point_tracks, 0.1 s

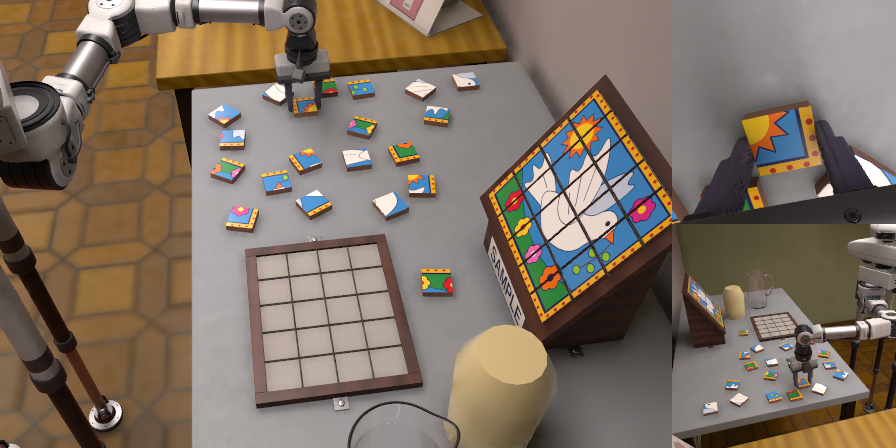R -71 -267 1544, 0 68 73, -98 14 -12, 50. Base. Camera 960, -1 -68 -73
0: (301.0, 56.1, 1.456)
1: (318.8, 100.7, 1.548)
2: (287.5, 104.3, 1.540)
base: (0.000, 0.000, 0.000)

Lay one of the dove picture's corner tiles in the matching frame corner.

0: (300.9, 53.9, 1.452)
1: (317.8, 98.8, 1.544)
2: (288.3, 102.2, 1.536)
